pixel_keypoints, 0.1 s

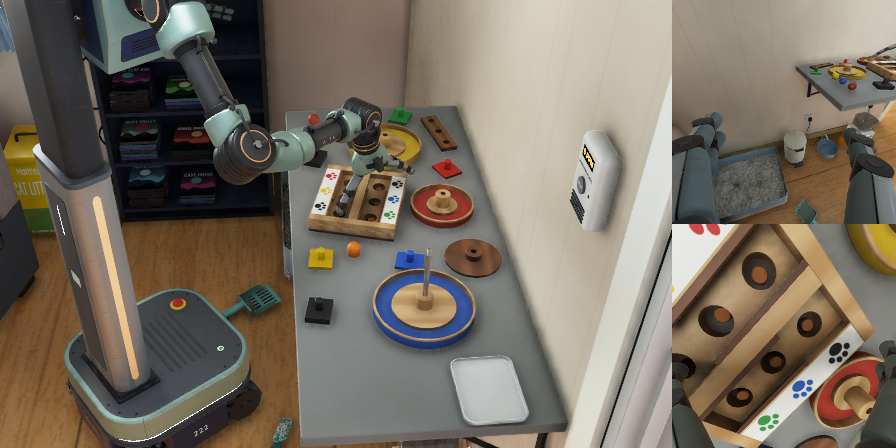R 93 -71 1958, 17 68 71, 79 -52 31, 126, tips 0 -102 125, 12 99 131, -12 100 130. L -336 -572 2416, 92 37 8, -21 67 -71, 126, tips 0 75 145, 12 -74 147, -12 -74 147. Base. Camera 1213, 0 -78 -63

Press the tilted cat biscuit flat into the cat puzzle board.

R531400502514480501562433501i500503497m500502498 L345181500376224500391186500 B500500500
